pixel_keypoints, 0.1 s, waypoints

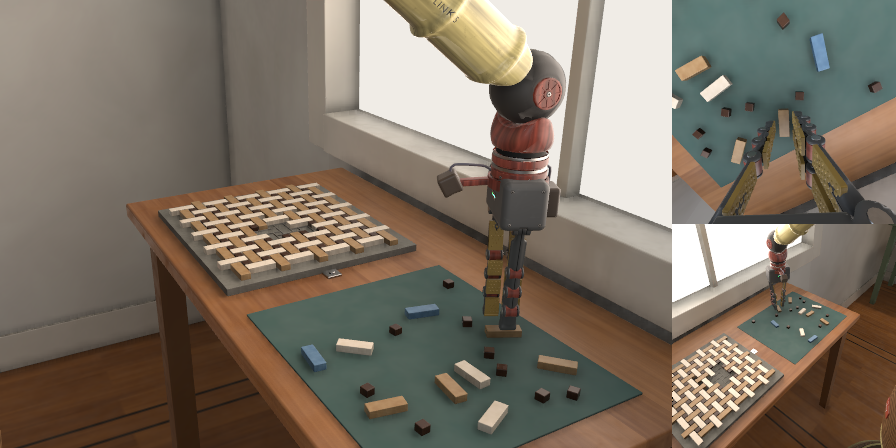R 212 105 884, 0 93 38, 0 -38 93, 24. Camera 469, 0 -93 -38

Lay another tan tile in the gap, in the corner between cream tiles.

R675502505671646504662620504
